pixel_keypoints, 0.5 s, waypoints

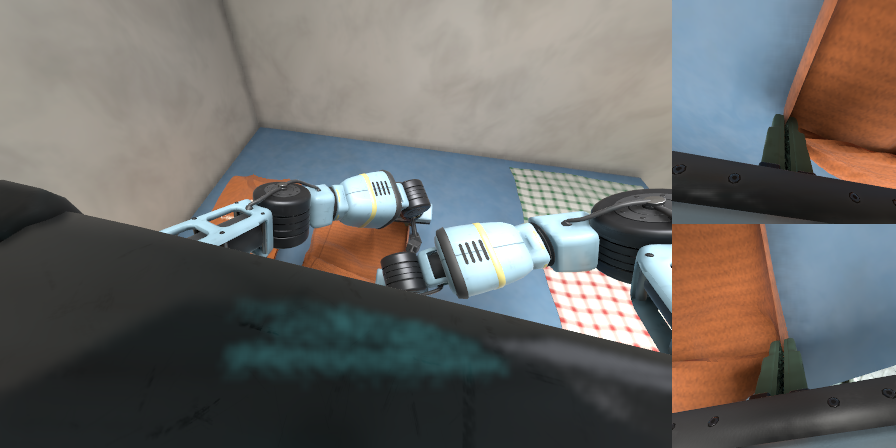R 172 175 598, 24 39 89, 95 9 -29, 3. L 236 -5 725, 27 26 93, -95 -8 30, 2. Base. Head 14 54. Camera 1431, 0 -58 -81

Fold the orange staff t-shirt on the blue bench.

R564586503560596501566598504 L573480503570497501574498505 B500500500 E500499
